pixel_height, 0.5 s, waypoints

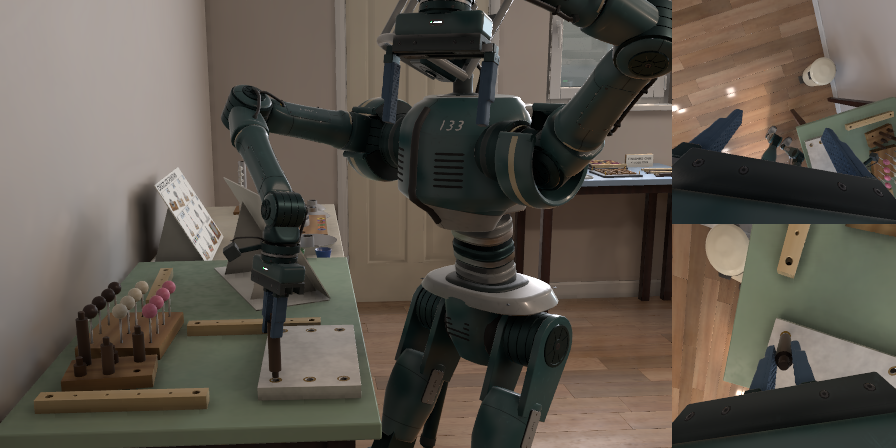R -117 444 1225, -12 99 -8, -53 0 85, 21. L 121 59 918, -11 98 -18, -88 -1 47, 110. Base. Camera 567, 0 21 98, 100 2 0

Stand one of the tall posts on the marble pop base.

R271338104500500500493 L434113508 B500500500
